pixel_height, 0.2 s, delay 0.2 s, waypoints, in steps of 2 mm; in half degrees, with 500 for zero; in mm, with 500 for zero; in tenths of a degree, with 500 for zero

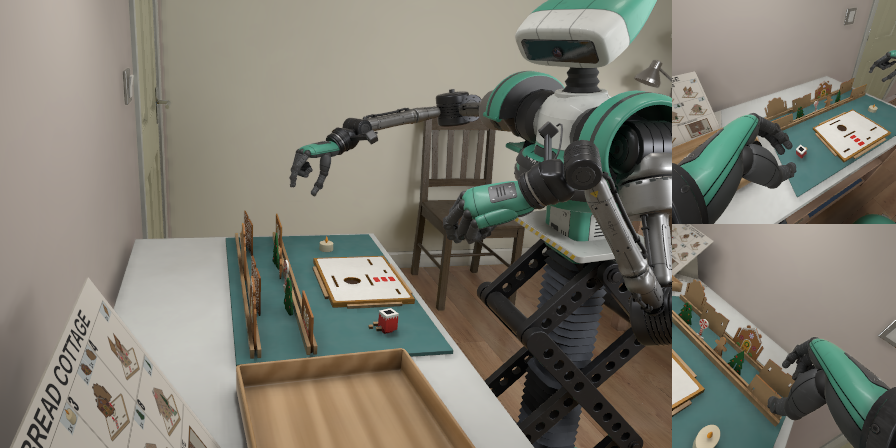R -61 400 1467, -29 90 -33, -78 -42 -47, 32, tips 15 14 125, 15 79 125, 6 44 74, -10 40 66, -21 39 60. L 236 331 960, -11 85 51, 99 10 5, 19, tips 15 -29 125, 24 -64 126, 6 -63 125, -10 -40 66, -21 -39 59. Base. Camera 1387, 1 32 95, 100 -5 0

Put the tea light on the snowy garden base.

R315200473482502469501t500500500i500500500m501500500r500500500l501500499 L458262493503529484501t500500500i500500500m500500500r500500500l500500500 B500500500
